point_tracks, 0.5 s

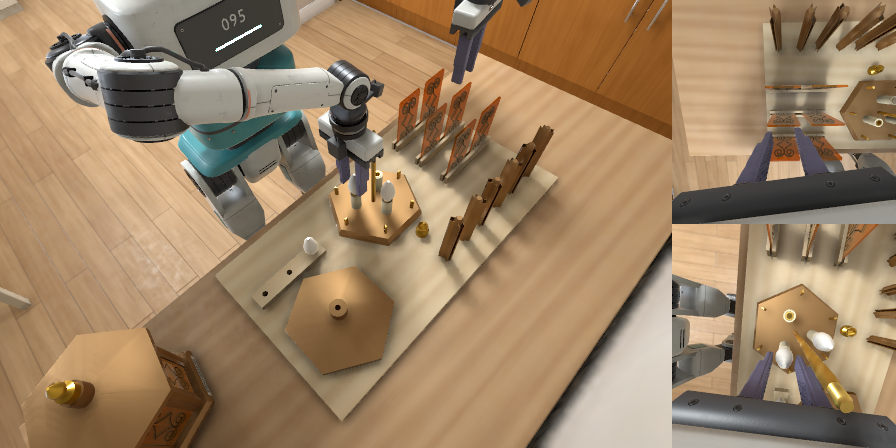R 38 -90 819, 8 52 85, 69 59 -42, 40. L 290 -349 848, 8 51 86, -62 70 -36, 40. Base. Camera 781, -8 -51 -85
0: (349.6, 144.2, 0.716)
1: (342.7, 174.8, 0.832)
2: (362.2, 189.6, 0.806)
10: (474.8, 18.7, 0.746)
11: (455.6, 77.7, 0.837)
12: (468.5, 63.2, 0.859)
base: (0.000, 0.000, 0.000)

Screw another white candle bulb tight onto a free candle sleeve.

0: (350.4, 144.8, 0.715)
1: (340.4, 179.0, 0.826)
2: (365.9, 186.4, 0.810)
10: (474.8, 18.9, 0.746)
11: (455.6, 77.8, 0.838)
12: (468.6, 63.3, 0.859)
